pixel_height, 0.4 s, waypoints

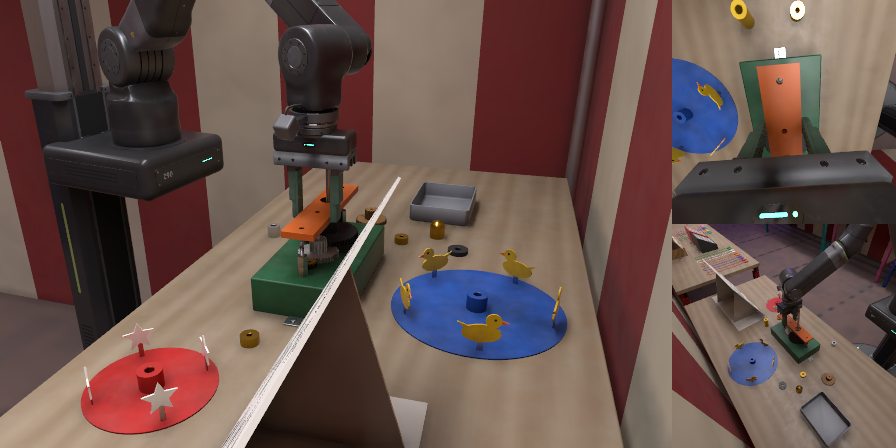R -31 294 777, 0 100 0, -95 0 30, 48. Base. Camera 426, 0 38 93, 100 1 0

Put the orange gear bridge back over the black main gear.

R315212128500500500490 B500500500
